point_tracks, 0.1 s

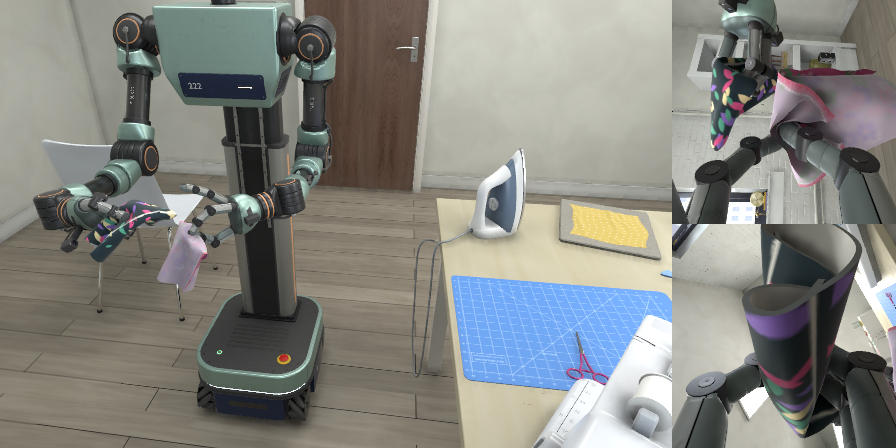R -380 -11 831, 85 8 -52, 40 55 74, 0, tips 0 -5 142, 12 8 143, -12 7 143. L -289 16 933, -77 34 -54, 2 86 50, 39, tips 0 5 144, 12 -94 135, -12 -7 145. Camera 1448, 0 -88 -48
0: (87.1, 212.4, 0.894)
1: (120.9, 214.0, 0.824)
2: (129.0, 220.1, 0.839)
3: (0.000, -0.005, 0.142)
4: (0.012, 0.008, 0.143)
5: (-0.012, 0.007, 0.143)
10: (244.2, 211.7, 0.999)
11: (195.0, 243.1, 0.948)
12: (189.8, 218.1, 0.918)
13: (0.000, 0.005, 0.144)
14: (0.012, -0.094, 0.135)
15: (-0.012, -0.007, 0.145)

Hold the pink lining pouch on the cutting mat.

0: (87.1, 212.3, 0.894)
1: (120.9, 214.0, 0.824)
2: (129.0, 220.1, 0.839)
3: (0.000, 0.004, 0.138)
4: (0.012, -0.005, 0.136)
5: (-0.012, -0.006, 0.136)
10: (244.2, 211.7, 0.998)
11: (194.3, 239.9, 0.944)
12: (190.5, 221.4, 0.922)
13: (0.000, 0.002, 0.142)
15: (-0.012, 0.000, 0.142)
